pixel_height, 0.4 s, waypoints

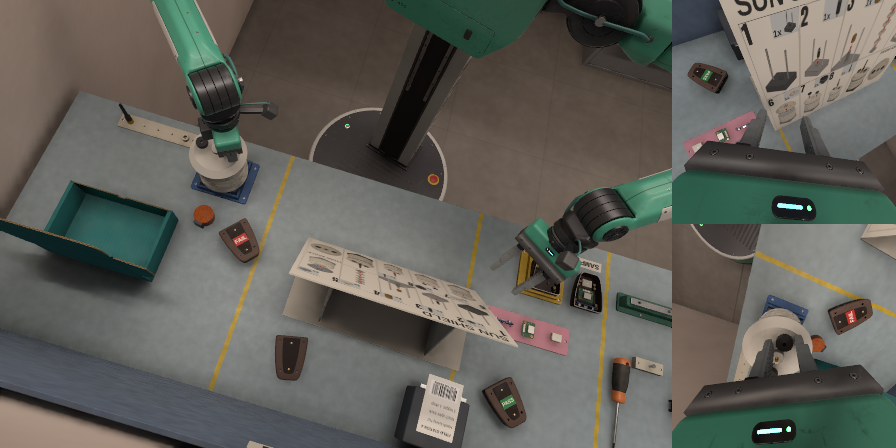R -134 864 452, 1 100 0, 26 0 -96, 31. L 430 827 181, -45 82 -35, -63 -1 78, 50. Base. Camera 1030, 10 94 32, 99 -11 0

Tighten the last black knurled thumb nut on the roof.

R229148166499398500500 L507276202 B500500500
